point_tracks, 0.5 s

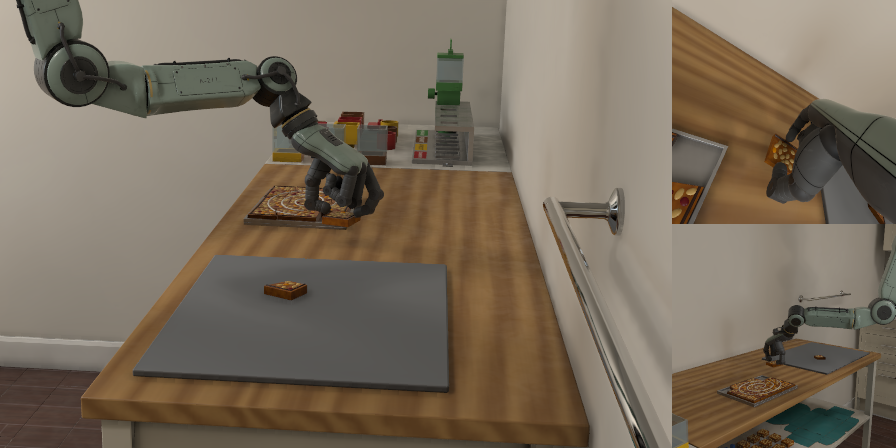R 9 -12 1815, -1 97 25, 92 11 -37, 26, tips 22 25 129, 22 87 130, 8 54 76, -13 51 67. Base. Camera 513, 1 -96 -26
0: (341.3, 147.9, 1.785)
1: (328.1, 214.6, 1.823)
2: (352.8, 217.4, 1.806)
3: (0.022, 0.025, 0.129)
4: (0.022, 0.087, 0.130)
5: (0.008, 0.054, 0.076)
6: (-0.013, 0.051, 0.067)
base: (0.000, 0.000, 0.000)

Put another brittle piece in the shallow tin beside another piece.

0: (335.1, 139.0, 1.890)
1: (325.9, 202.9, 1.924)
2: (342.5, 203.7, 1.919)
3: (0.022, 0.032, 0.127)
4: (0.023, 0.080, 0.128)
5: (0.008, 0.053, 0.077)
6: (-0.013, 0.051, 0.068)
